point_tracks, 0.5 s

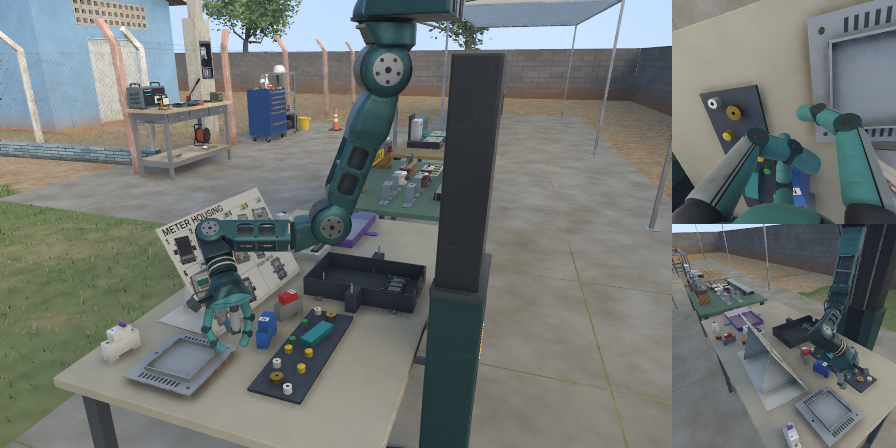R -218 260 980, 10 99 13, -48 -7 88, 38, tips 0 30 106, 23 13 152, -23 13 152. Base. Camera 646, 0 -94 -34
0: (226.0, 290.0, 0.964)
1: (237.4, 348.3, 0.954)
2: (229.8, 340.1, 1.005)
3: (0.000, 0.030, 0.106)
4: (0.023, 0.013, 0.152)
5: (-0.023, 0.013, 0.152)
base: (0.000, 0.000, 0.000)

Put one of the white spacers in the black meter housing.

0: (260.1, 285.7, 0.968)
1: (271.3, 344.0, 0.953)
2: (264.1, 336.9, 1.005)
3: (0.000, 0.029, 0.106)
4: (0.022, 0.013, 0.152)
5: (-0.022, 0.013, 0.152)
